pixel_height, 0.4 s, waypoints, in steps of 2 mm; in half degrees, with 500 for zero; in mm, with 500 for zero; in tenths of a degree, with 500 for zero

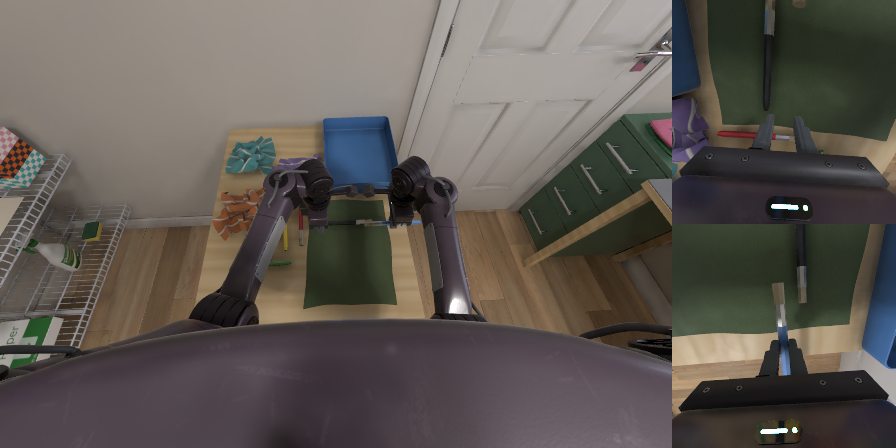R 166 677 384, 0 100 0, -4 0 100, 13. L -47 677 376, 0 100 0, 6 0 -100, 28. Base. Camera 1500, 0 87 49, 100 0 0

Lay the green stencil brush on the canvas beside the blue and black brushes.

R358223407501499500497 L276245412500498501500 B500500500
